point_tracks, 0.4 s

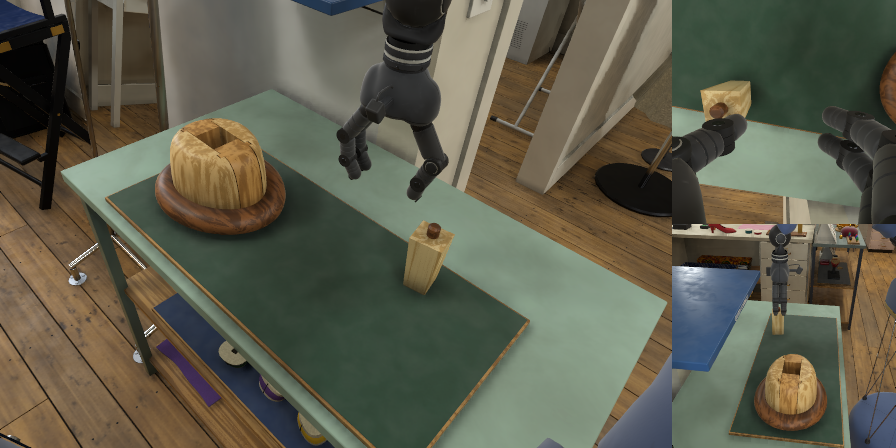R 77 -74 726, -6 74 67, -82 -43 39, 74, tips 0 -49 176, 15 48 178, -15 48 178. Camera 626, 6 -74 -67
0: (398.1, 102.7, 0.645)
1: (413.3, 186.5, 0.708)
2: (359.9, 162.4, 0.745)
3: (0.000, -0.049, 0.176)
4: (0.015, 0.048, 0.178)
5: (-0.015, 0.048, 0.178)

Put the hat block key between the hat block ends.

0: (458.2, 133.7, 0.626)
1: (469.2, 216.9, 0.689)
2: (410.3, 191.7, 0.724)
